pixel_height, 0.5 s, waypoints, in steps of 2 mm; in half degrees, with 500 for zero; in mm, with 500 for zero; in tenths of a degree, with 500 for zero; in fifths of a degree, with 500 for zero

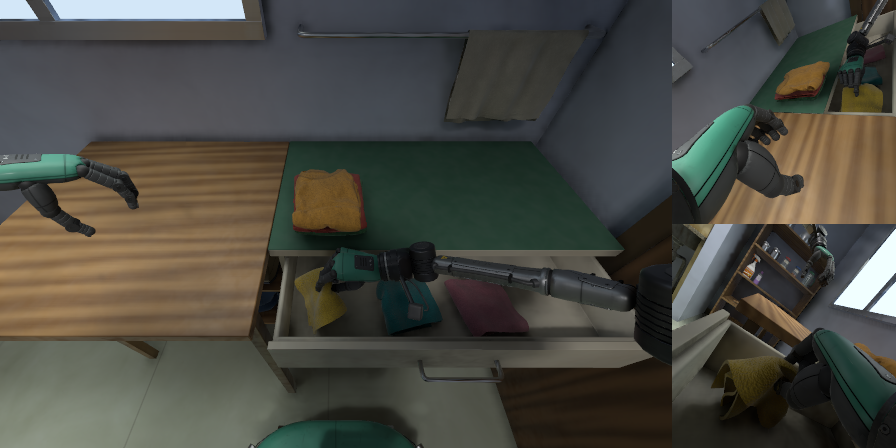R -26 544 284, -60 80 0, -80 -60 4, 0, tips 13 37 123, 17 57 125, 7 45 63, -10 43 56, -22 42 51. L -376 324 304, 26 97 0, -73 20 -65, 60, tips 15 -9 125, 21 -84 125, 4 -84 125, -13 -84 121, -28 -87 109. Base. Head 0 41. Camera 1286, 0 75 66, 100 0 0

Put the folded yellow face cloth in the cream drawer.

R329289367501496497500t506533484i506469483m500500500r500500501l500500500 L108214481501501499501t500499500i500500500m500500500r500501500l500501500 B500500500 E500500
